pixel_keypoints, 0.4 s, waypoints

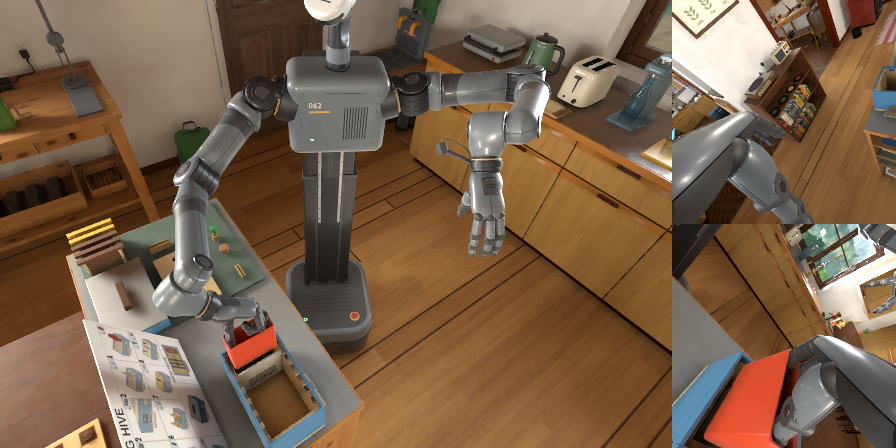R -200 261 942, 21 86 47, 87 -38 32, 49, tips 14 -3 124, 27 83 125, 6 44 75, -13 40 66. L 298 15 887, -3 69 73, -9 -73 68, 96, tips 17 13 122, 29 -106 123, 6 -107 125, -18 -107 121. Base. Camera 1088, 3 -69 -73

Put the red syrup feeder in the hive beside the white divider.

R399607509398678506432652511t498488496i501509499m500500500r500500500 L648449500 B500500500
